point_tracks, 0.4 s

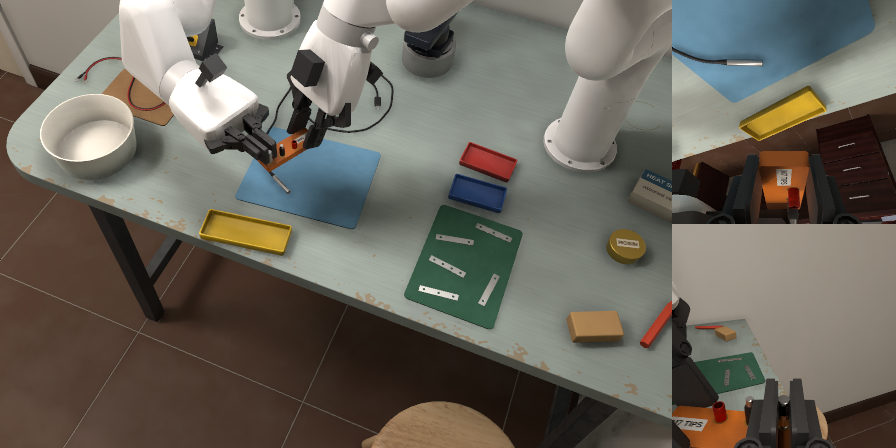R -109 -112 926, 72 58 -37, -69 59 -42, 7. L -41 -143 951, -34 73 59, 64 64 -43, 29. Camera 1679, 1 -56 -83
0: (203.4, 100.8, 0.971)
1: (265.3, 139.0, 0.932)
2: (251.3, 149.4, 0.921)
10: (334.6, 51.6, 0.880)
11: (317.6, 134.6, 0.940)
12: (296.6, 115.2, 0.961)

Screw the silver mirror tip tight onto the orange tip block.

0: (203.3, 100.6, 0.971)
1: (269.0, 136.2, 0.935)
2: (247.1, 152.2, 0.918)
10: (335.2, 52.0, 0.880)
11: (311.7, 129.1, 0.947)
12: (303.1, 121.2, 0.955)
